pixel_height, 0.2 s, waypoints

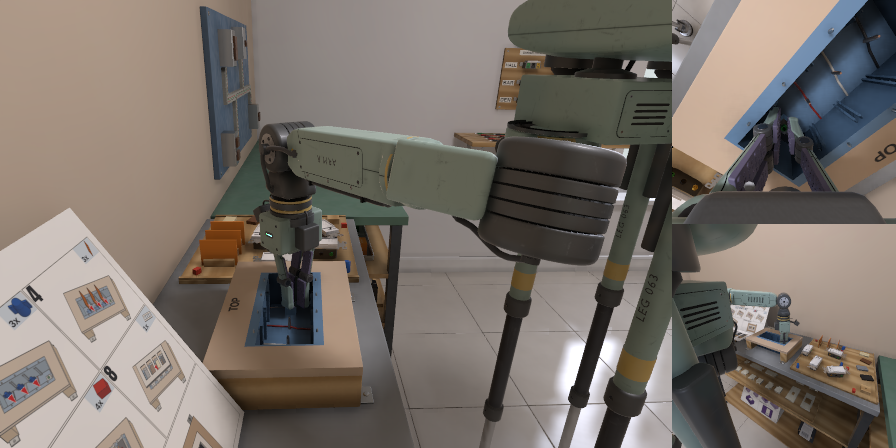R -62 366 603, 0 100 0, -71 0 -71, 8. Base. Camera 405, 1 37 93, 100 -2 0

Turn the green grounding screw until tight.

R290295039500563500499 B500500500
